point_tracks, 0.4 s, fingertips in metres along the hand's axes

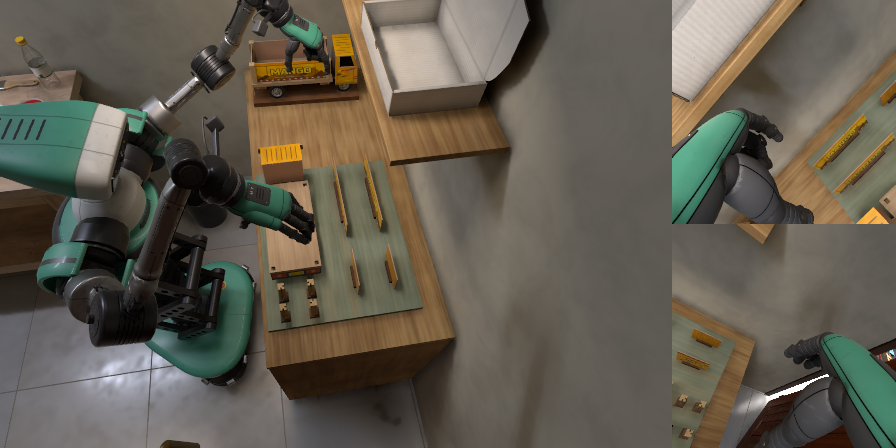R -111 1 747, -2 50 87, 100 2 2, 96, tips 15 -12 123, 21 106 124, 4 106 125, -13 107 122, -28 104 102. L -71 -399 1040, -2 48 88, -100 -8 3, 57, tips 15 2 124, 16 -95 125, 6 -43 74, -10 -40 67, -21 -39 60. Base. Camera 1275, 2 -50 -87
0: (266.7, 185.8, 0.643)
1: (243.3, 222.9, 0.746)
2: (306.3, 223.9, 0.747)
3 thumb: (0.015, -0.012, 0.123)
4 index: (0.021, 0.106, 0.124)
5 middle: (0.004, 0.106, 0.125)
6 ring: (-0.013, 0.107, 0.122)
7 little: (-0.028, 0.104, 0.102)
10: (305.2, 25.3, 0.935)
11: (292.7, 66.7, 1.042)
12: (322.3, 68.9, 1.039)
13 thumb: (0.015, 0.002, 0.124)
14 index: (0.016, -0.095, 0.125)
15 middle: (0.006, -0.043, 0.074)
16 ring: (-0.010, -0.040, 0.067)
17 little: (-0.021, -0.039, 0.060)
base: (0.000, 0.000, 0.000)

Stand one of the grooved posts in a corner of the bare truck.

0: (266.4, 185.6, 0.642)
1: (243.0, 222.8, 0.745)
2: (306.0, 223.7, 0.747)
10: (295.4, 74.2, 0.951)
11: (293.1, 105.7, 1.065)
12: (309.0, 112.5, 1.053)
13 thumb: (0.015, -0.018, 0.124)
14 index: (0.016, -0.075, 0.125)
15 middle: (0.006, -0.043, 0.075)
16 ring: (-0.010, -0.040, 0.066)
